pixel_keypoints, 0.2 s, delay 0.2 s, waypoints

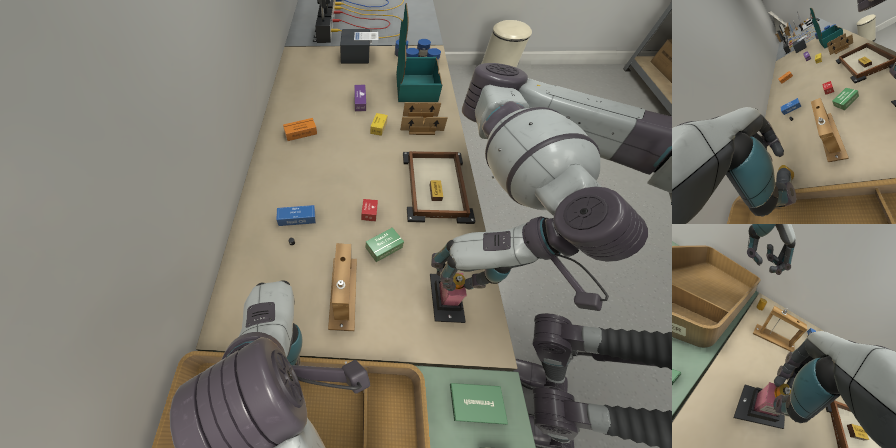R 242 110 630, 1 53 85, -96 -23 16, 16, tips 21 38 153, 34 71 155, 9 77 154. L -77 176 514, 4 56 83, 26 79 -55, 12, tips 24 -35 133, 26 -80 135, 9 -55 93. Base. Camera 696, -4 -56 -83

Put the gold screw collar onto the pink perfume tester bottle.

R639541504624588502617574509t501510497i498495498m500494498 L436623499453674502450650497t500500500i501500500m500500500 B499500500
